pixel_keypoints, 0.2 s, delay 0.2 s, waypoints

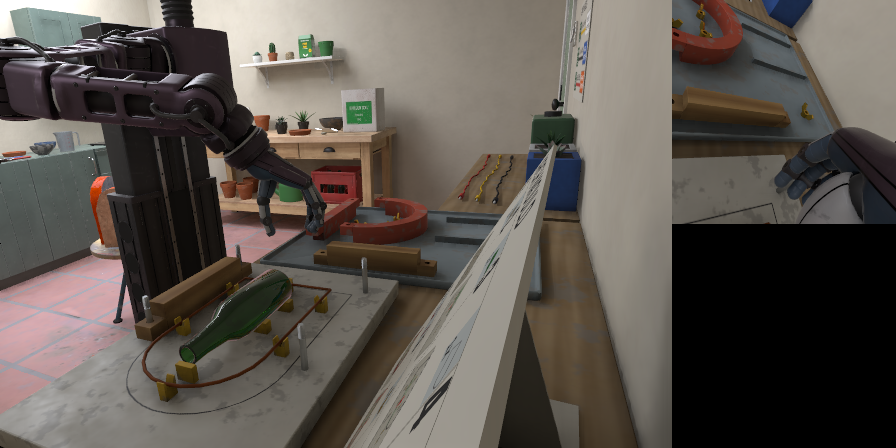R -67 3 636, 4 96 29, 94 -13 31, 45, tips 13 11 104, 18 68 106, 3 68 105, -10 68 102, -24 73 92. Base. Camera 321, -6 -95 -29

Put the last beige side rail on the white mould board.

R491370541476497524513483550t500500500i500500500m500501501r500500500l500499500 B500500500
